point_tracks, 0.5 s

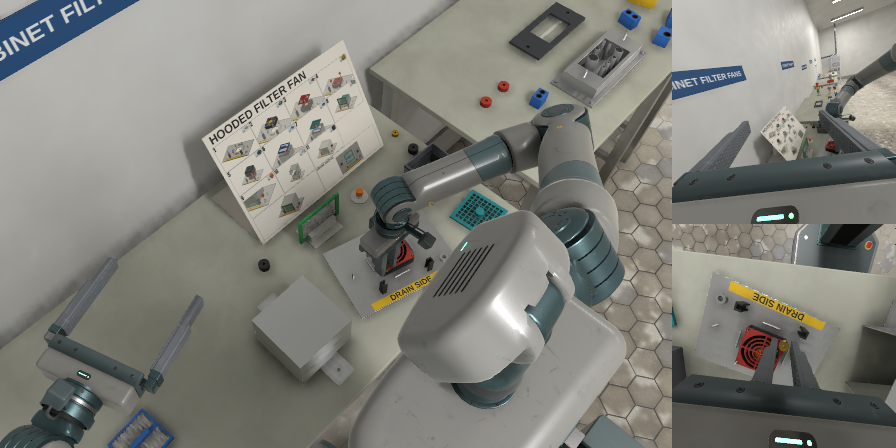R 110 91 1379, 1 53 85, -73 59 -36, 24. L -260 89 882, 38 -75 54, 92 38 -13, 128. Camera 1273, -1 -53 -85
0: (388.0, 236.5, 1.277)
1: (391.5, 258.1, 1.387)
2: (377.7, 270.1, 1.371)
10: (101.6, 359.4, 0.817)
11: (197.7, 306.6, 0.872)
12: (105.9, 266.0, 0.891)

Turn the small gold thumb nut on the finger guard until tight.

0: (387.9, 236.3, 1.277)
1: (392.1, 265.2, 1.378)
2: (377.0, 262.9, 1.381)
10: (101.8, 359.4, 0.817)
11: (197.8, 306.5, 0.872)
12: (105.9, 266.0, 0.891)
